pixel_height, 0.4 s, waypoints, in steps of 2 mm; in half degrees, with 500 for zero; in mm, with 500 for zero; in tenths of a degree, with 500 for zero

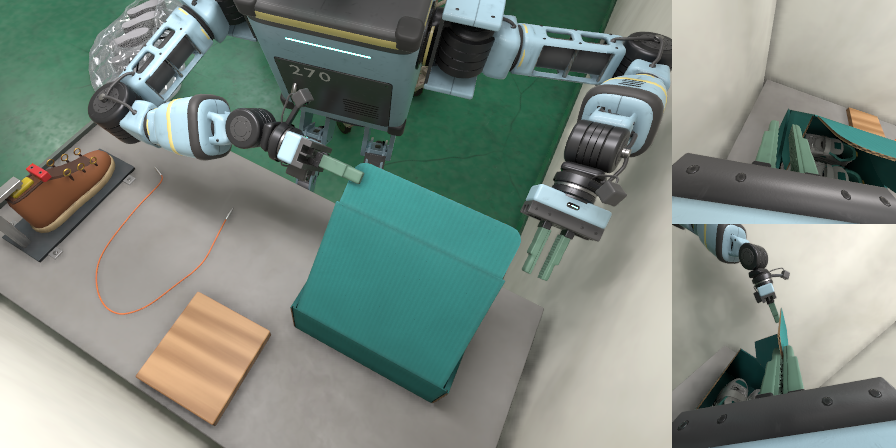R 50 589 429, 87 -1 -49, -30 -79 -53, 2. L 333 620 279, -39 52 -76, -91 -7 41, 15. Base. Camera 1747, 2 87 50, 100 -3 0

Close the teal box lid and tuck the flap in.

R360177564460501522498 L534270565506504495500 B500500500
